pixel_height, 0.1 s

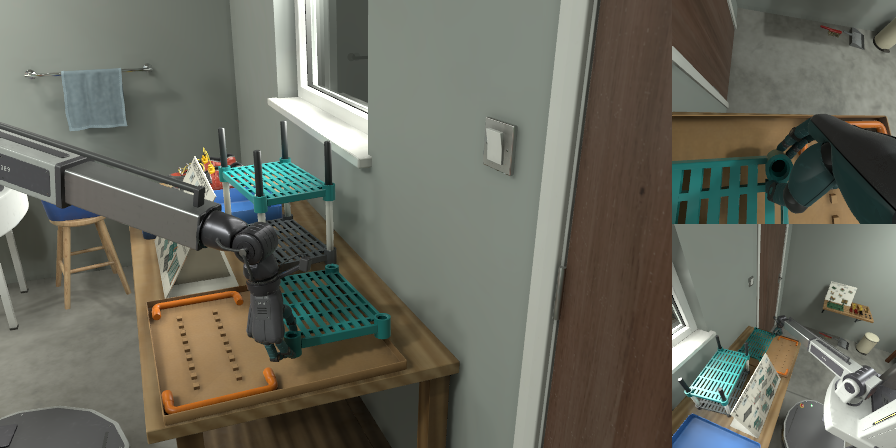R -105 667 1079, 30 80 53, -18 59 -79, 39, tips 15 20 122, 24 74 123, 6 74 123, -8 29 64, -17 31 57. Base. Camera 738, -1 36 93, 100 2 0

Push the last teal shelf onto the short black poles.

R289335084502500500485t503518495i499491499m500490498r500500499l501500501
